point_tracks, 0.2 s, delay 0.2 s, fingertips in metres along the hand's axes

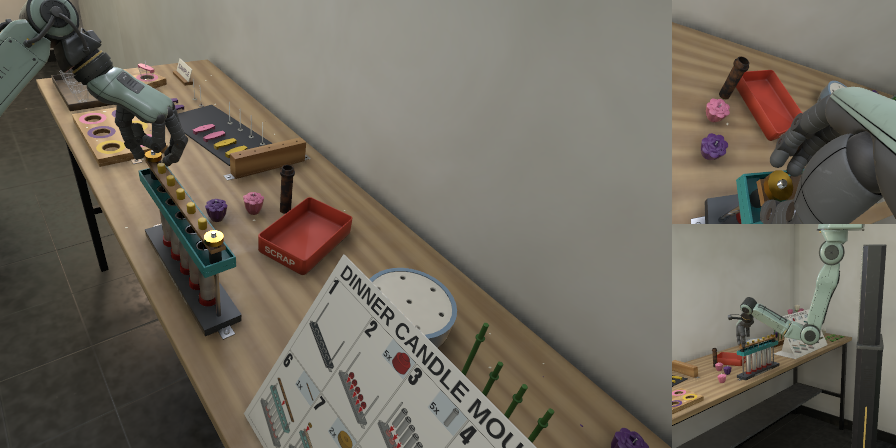R -344 -135 897, -11 78 62, 99 10 4, 35, tips 18 29 148, 31 81 149, 8 85 150, -14 48 75. Base. Camera 689, 11 -78 -61
0: (143.4, 90.6, 0.823)
1: (137.7, 149.5, 0.896)
2: (167.2, 152.7, 0.898)
3 thumb: (0.018, 0.029, 0.148)
4 index: (0.031, 0.081, 0.149)
5 middle: (0.008, 0.085, 0.150)
6 ring: (-0.014, 0.048, 0.075)
base: (0.000, 0.000, 0.000)

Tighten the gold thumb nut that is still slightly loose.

0: (143.2, 90.4, 0.824)
1: (137.5, 153.2, 0.886)
2: (166.4, 148.9, 0.909)
3 thumb: (0.019, 0.030, 0.149)
4 index: (0.031, 0.081, 0.150)
5 middle: (0.009, 0.081, 0.150)
6 ring: (-0.014, 0.049, 0.079)
base: (0.000, 0.000, 0.001)
